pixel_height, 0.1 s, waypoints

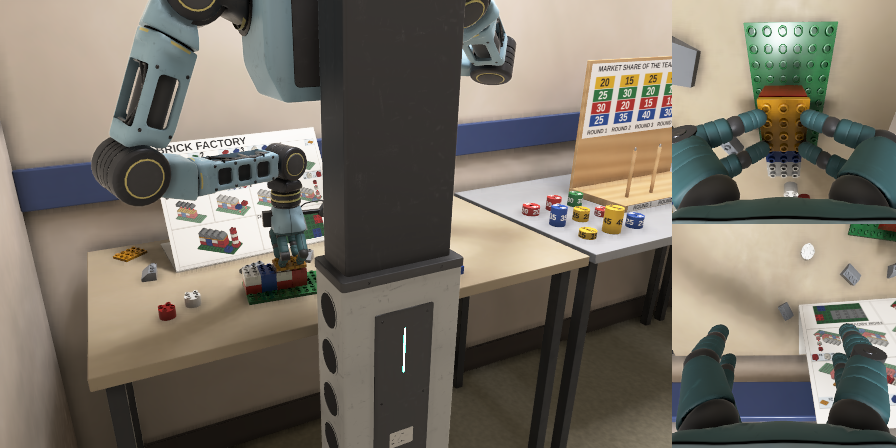R 51 254 1277, 0 100 0, -91 0 -41, 112, tips 19 -66 131, 19 66 131, -19 66 131, -19 -66 131. L -106 461 1000, 0 100 1, 29 1 -96, 28, tips 19 22 109, 19 -23 109, -19 -22 109, -19 23 109. Base. Camera 510, -1 35 94, 100 2 0

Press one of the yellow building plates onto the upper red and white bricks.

R358138256 L288263051500499500485t500495497i500507496m500507497r500494497 B500500500
